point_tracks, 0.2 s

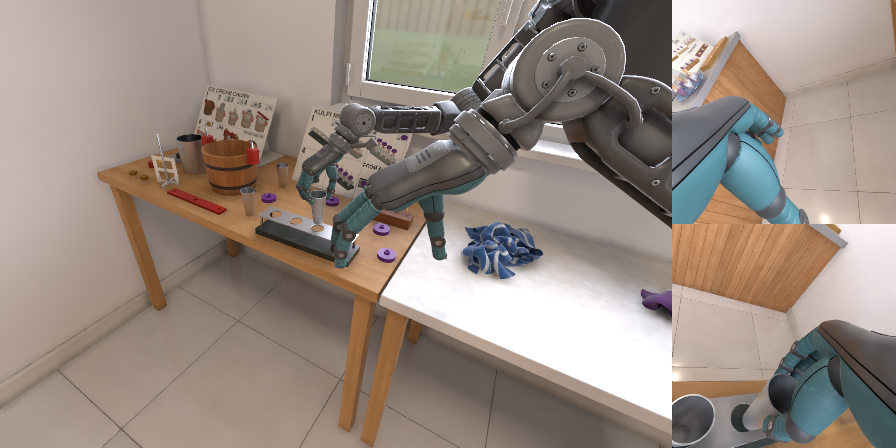R -48 -73 853, -8 84 54, -89 18 -41, 38, tips 15 19 124, 24 71 126, 7 72 125, -10 41 62. L 65 29 379, -6 84 54, 100 5 3, 96, tips 15 12 123, 21 -106 124, 4 -106 125, -13 -107 122. Base. Camera 562, 6 -84 -54
0: (319.3, 153.0, 0.788)
1: (326.7, 194.4, 0.864)
2: (306.9, 197.5, 0.841)
3: (0.015, 0.019, 0.124)
4: (0.024, 0.071, 0.126)
5: (0.007, 0.072, 0.125)
6: (-0.010, 0.041, 0.062)
10: (408.4, 150.5, 0.314)
11: (438.1, 250.0, 0.381)
12: (341.3, 245.1, 0.377)
13: (0.015, 0.012, 0.123)
14: (0.021, -0.106, 0.124)
15: (0.004, -0.106, 0.125)
16: (-0.013, -0.107, 0.122)
base: (0.000, 0.000, 0.000)

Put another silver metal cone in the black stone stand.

0: (319.5, 154.4, 0.784)
1: (324.4, 196.3, 0.858)
2: (309.9, 198.6, 0.840)
3: (0.016, 0.025, 0.124)
4: (0.023, 0.069, 0.126)
5: (0.007, 0.069, 0.125)
6: (-0.010, 0.041, 0.063)
10: (408.3, 150.4, 0.315)
11: (438.0, 249.9, 0.381)
12: (341.3, 245.0, 0.378)
